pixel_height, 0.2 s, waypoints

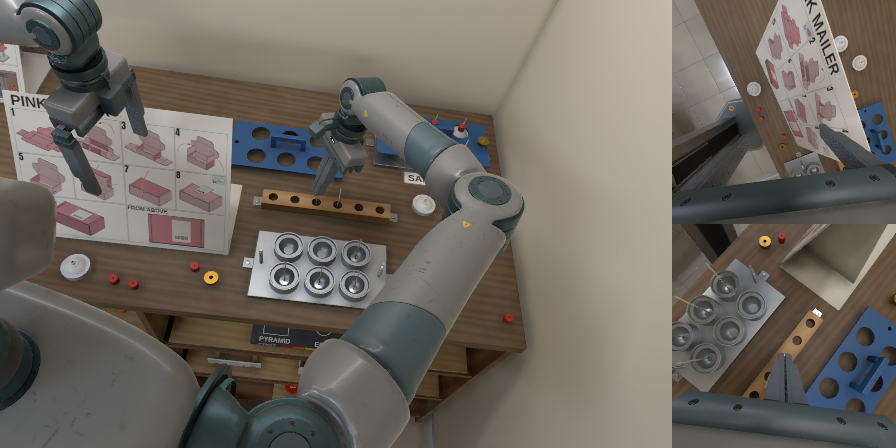R 63 869 653, -23 97 -12, -44 0 90, 1. L -290 660 532, 0 100 -1, 32 1 95, 128. Base. Camera 950, 10 84 54, 99 -12 0

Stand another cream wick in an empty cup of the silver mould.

R318187084500500500499 L116156290 B500500500
